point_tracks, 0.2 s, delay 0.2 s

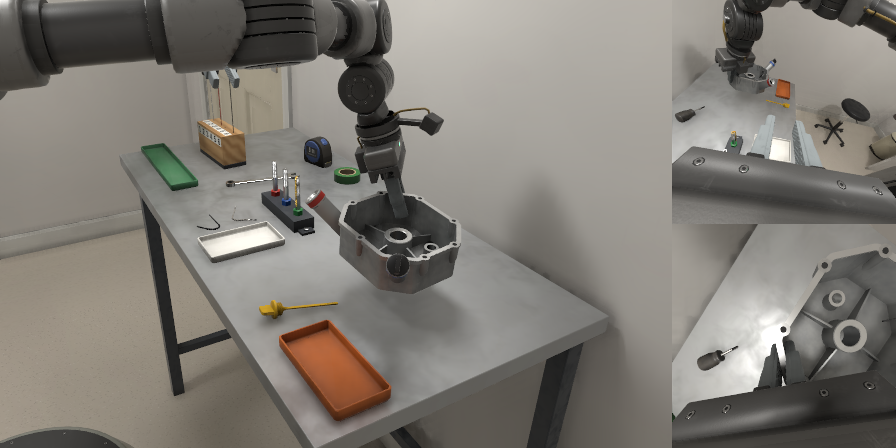R 105 -26 911, 29 87 40, -18 46 -87, 7. L -196 -254 989, 39 73 -55, -89 14 -44, 26. Camera 499, 1 -89 -45
0: (380.9, 138.4, 0.862)
1: (400.4, 203.6, 0.922)
2: (399.2, 210.8, 0.899)
10: (205.7, 41.2, 1.056)
11: (210.9, 79.2, 0.979)
12: (236.2, 78.5, 1.000)

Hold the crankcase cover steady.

0: (372.8, 135.6, 0.856)
1: (391.3, 206.5, 0.901)
2: (386.5, 211.1, 0.885)
10: (202.8, 41.7, 1.034)
11: (208.4, 85.1, 0.965)
12: (234.0, 84.2, 0.985)
